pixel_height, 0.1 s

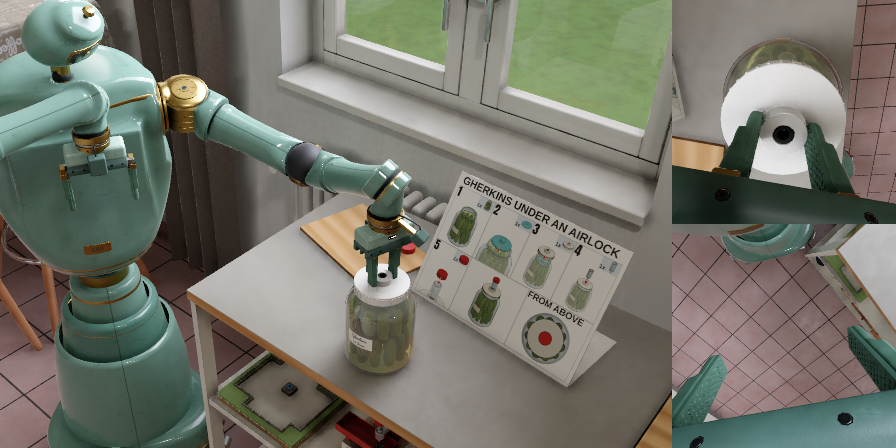R -457 854 1313, 0 100 0, 94 0 33, 110. L 95 969 1213, 0 100 -1, -84 -1 -54, 38. Base. Camera 1177, 0 57 82, 100 0 0

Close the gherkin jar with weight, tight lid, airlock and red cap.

R103197323 L381276202502521500490 B500500500
